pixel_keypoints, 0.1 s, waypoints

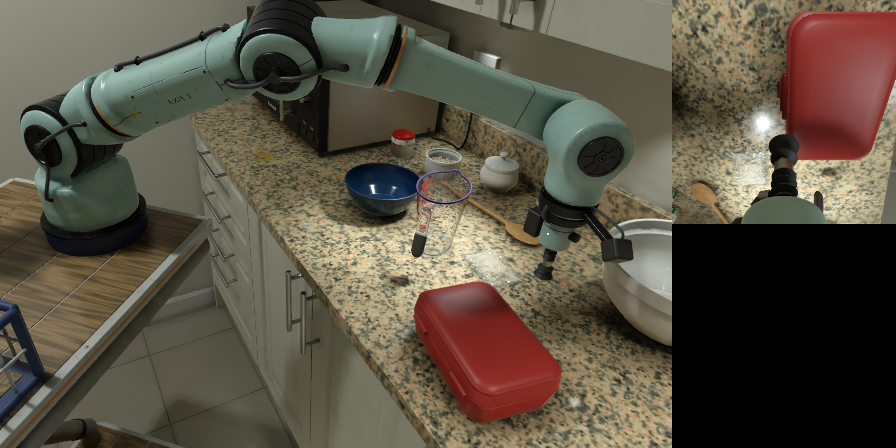R 287 70 701, -4 83 55, -86 26 -45, 40. Camera 592, 4 -83 -55

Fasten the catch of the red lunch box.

done
